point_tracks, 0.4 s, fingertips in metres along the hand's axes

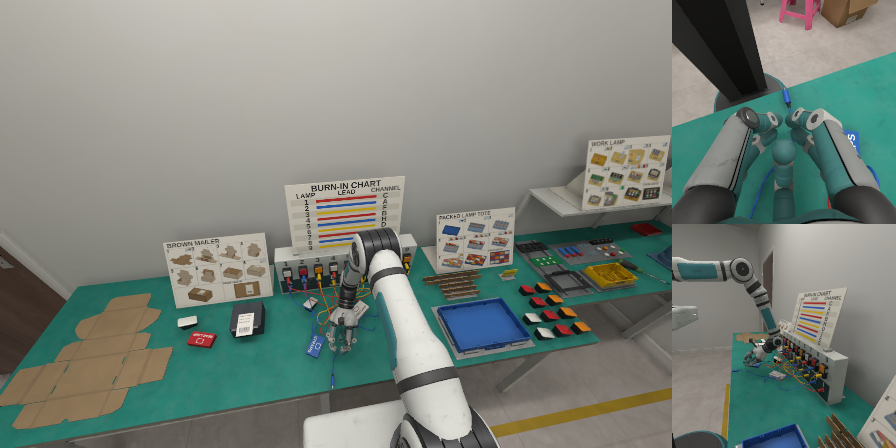R 12 457 913, -16 97 -16, -46 7 88, 20, tips 0 -17 146, 15 -5 147, 10 13 147, 12 -17 93, -16 -5 146. Base. Camera 1010, 0 -77 -64
0: (343.4, 314.5, 0.933)
1: (340.8, 350.6, 0.896)
2: (335.6, 346.5, 0.931)
3 thumb: (0.000, -0.017, 0.146)
4 index: (0.015, -0.005, 0.147)
5 middle: (0.010, 0.013, 0.147)
6 ring: (0.012, -0.017, 0.093)
7 little: (-0.016, -0.005, 0.146)
base: (0.000, 0.000, 0.000)

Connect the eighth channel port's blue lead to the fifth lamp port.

0: (341.9, 316.1, 0.932)
1: (339.0, 352.3, 0.895)
2: (334.0, 348.1, 0.931)
4 index: (0.015, -0.005, 0.146)
6 ring: (0.013, -0.017, 0.093)
7 little: (-0.015, -0.006, 0.146)
